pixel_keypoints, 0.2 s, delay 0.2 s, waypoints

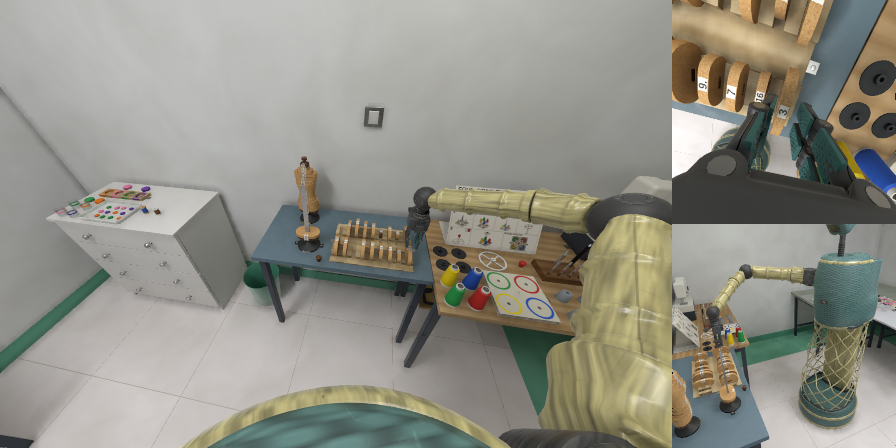R 338 78 999, 0 76 65, 99 11 -13, 29. Base. Head -10 40. Camera 822, 0 -76 -64

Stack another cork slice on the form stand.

R580498507568526507579528506 B500500500
